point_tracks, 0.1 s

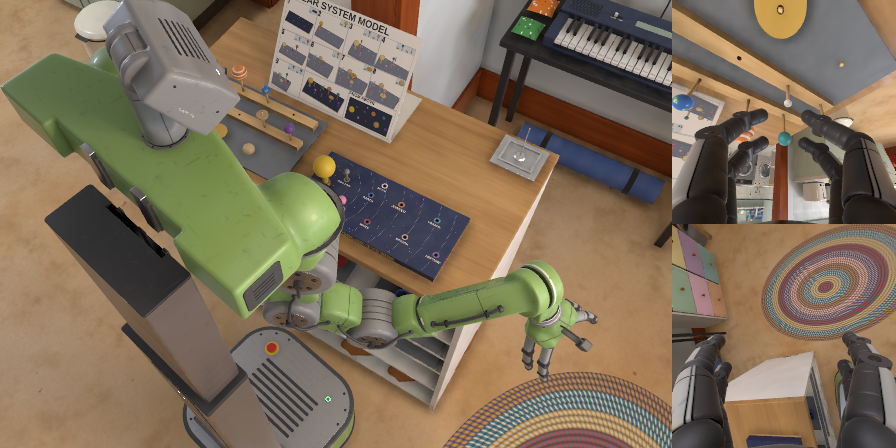R 436 229 1229, 45 49 75, -67 74 -8, 126, tips 18 -74 147, 18 74 147, -18 74 147, -18 -74 147. L -351 -390 1748, 2 -1 100, -100 4 2, 36, tips 18 26 146, 18 -26 146, -18 -26 146, -18 26 146. Base. Camera 2260, -3 -52 -85
0: (547.3, 317.8, 1.139)
1: (583.6, 313.0, 1.235)
2: (535.0, 369.5, 1.223)
3: (0.018, -0.074, 0.147)
4: (0.018, 0.074, 0.147)
5: (-0.018, 0.074, 0.147)
6: (-0.018, -0.074, 0.147)
10: (197.7, 71.8, 1.628)
11: (197.8, 82.1, 1.748)
12: (217.9, 81.1, 1.747)
13: (0.018, 0.026, 0.146)
14: (0.018, -0.026, 0.146)
15: (-0.018, -0.026, 0.146)
16: (-0.018, 0.026, 0.146)
base: (0.000, 0.000, 0.000)

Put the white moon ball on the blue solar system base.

0: (547.4, 317.8, 1.139)
1: (583.6, 313.1, 1.235)
2: (535.1, 369.6, 1.223)
10: (197.8, 73.6, 1.649)
11: (197.4, 83.4, 1.770)
12: (217.3, 82.4, 1.769)
13: (0.018, 0.027, 0.146)
14: (0.018, -0.027, 0.146)
